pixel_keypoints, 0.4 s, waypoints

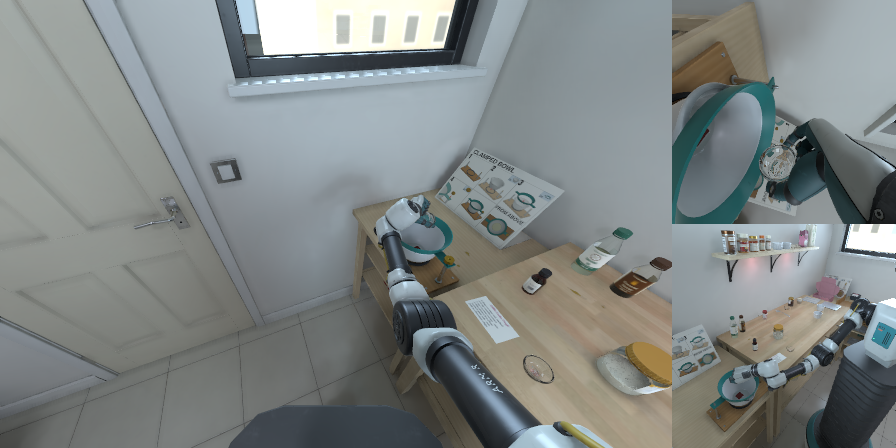R 329 -19 807, 82 35 45, -13 -66 74, 34, tips 16 13 125, 15 80 125, 7 45 62, -10 43 56, -22 41 51. Base. Head 0 41. Camera 719, 0 -75 -66

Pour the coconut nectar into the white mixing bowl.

R578459488594496506591485493t501513499i500487499m500499501r500500500l501499501 B500501500
